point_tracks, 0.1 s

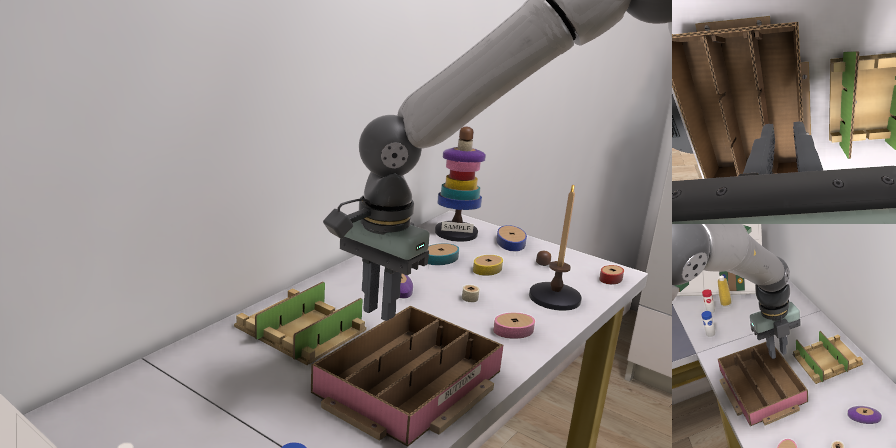R 59 110 1030, -4 92 39, -75 -28 59, 20. Camera 599, 3 -92 -39
0: (384.2, 222.7, 0.983)
1: (390.5, 310.2, 1.018)
2: (367.2, 300.1, 1.042)

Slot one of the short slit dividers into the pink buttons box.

0: (356.3, 216.6, 1.014)
1: (363.4, 301.7, 1.049)
2: (341.4, 292.1, 1.073)
